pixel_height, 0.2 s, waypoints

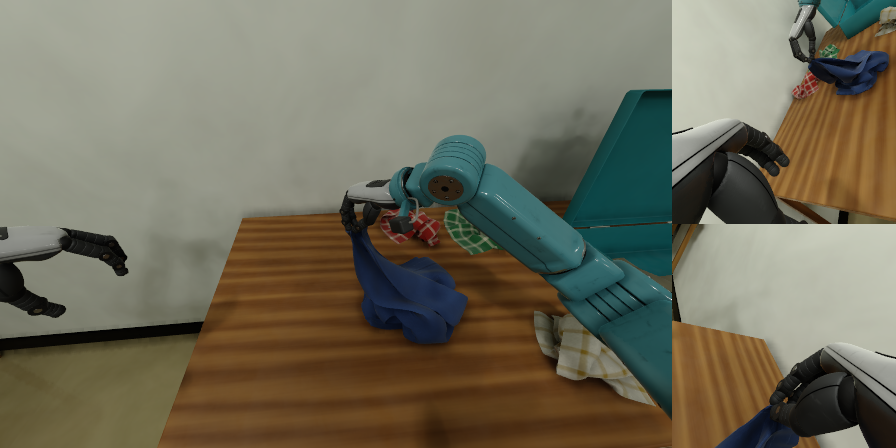R 43 300 378, -14 98 15, -66 -20 72, 0, tips 16 51 122, 23 62 125, 4 60 124. L -359 280 219, 12 98 14, -63 19 -76, 66, tips 15 -7 125, 21 -87 125, 4 -87 125. Base. Head -6 37. Camera 514, 0 60 80, 100 0 0

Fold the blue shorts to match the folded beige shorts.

R327246164500494501500t503522487i498484494m500493497 L088288228498500501500t500500500i500500500 B500500500 E503495
